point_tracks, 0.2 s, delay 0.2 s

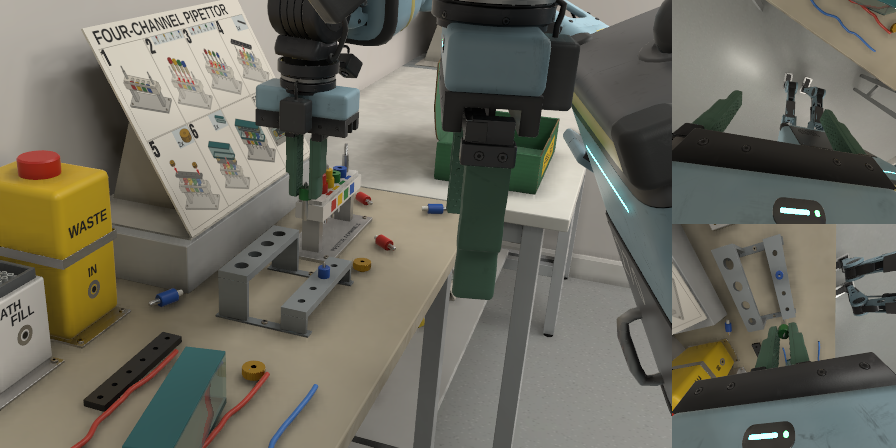R -36 -45 956, -4 92 39, 93 17 -31, 14. L 77 4 466, -4 92 38, 10 -37 92, 110. Base. Camera 502, 4 -92 -38
0: (307.0, 86.2, 0.910)
1: (291.5, 183.1, 0.961)
2: (318.0, 187.5, 0.951)
10: (490.9, 19.3, 0.421)
11: (462.7, 191.5, 0.526)
12: (474.1, 278.0, 0.407)
base: (0.000, 0.000, 0.000)

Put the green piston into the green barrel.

0: (318.6, 57.8, 0.994)
1: (309.0, 149.1, 1.044)
2: (323.5, 151.2, 1.037)
10: (491.0, 18.3, 0.422)
11: (462.8, 190.5, 0.527)
12: (474.2, 276.4, 0.407)
